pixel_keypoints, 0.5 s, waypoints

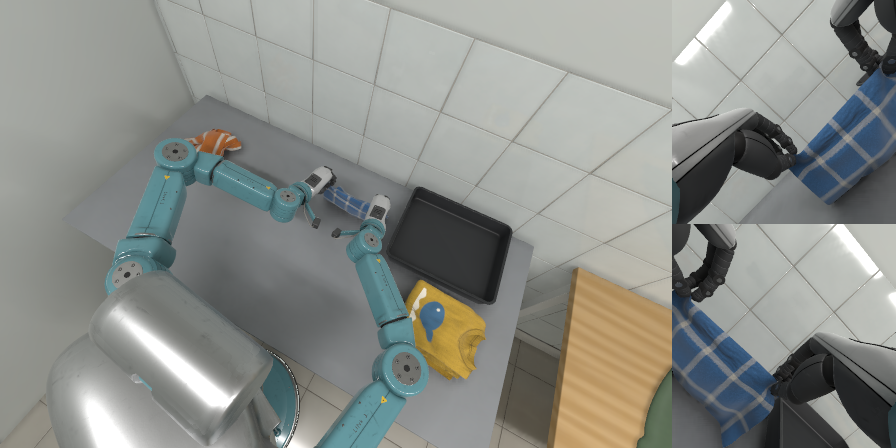R 131 -44 932, 19 1 98, 38 -92 -7, 0, tips 14 37 125, 22 50 126, 5 51 125. L -26 -126 963, 20 1 98, -53 84 10, 0, tips 17 -44 122, 25 -54 125, 4 -53 124. Base. Camera 1692, 7 -47 -88

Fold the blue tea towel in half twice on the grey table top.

R534487495535495495538486496t505530486i497480490m500491495 L476442495484456495488448496t502479490i494516493m501508496
